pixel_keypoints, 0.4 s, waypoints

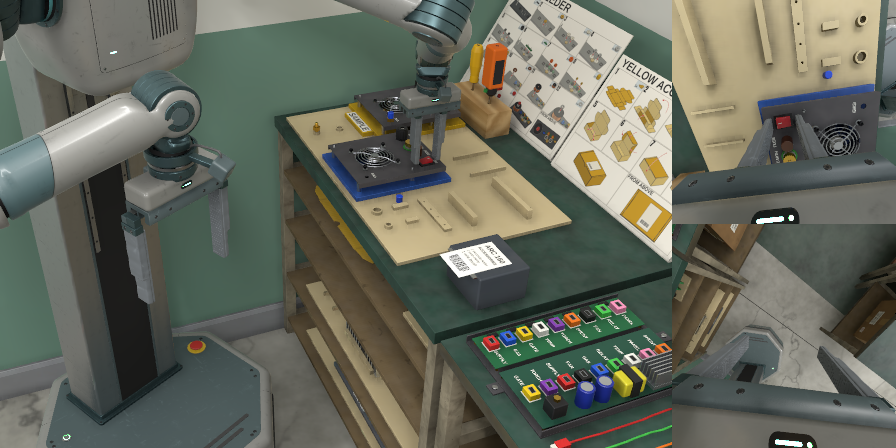R -215 64 1185, -1 82 57, -64 43 -63, 128. L 206 -157 1921, -1 82 57, -93 20 -31, 43. Base. Camera 1027, 1 -82 -57

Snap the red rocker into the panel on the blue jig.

R341460500387531500308603500 L592328500579400502597394499 B500500500
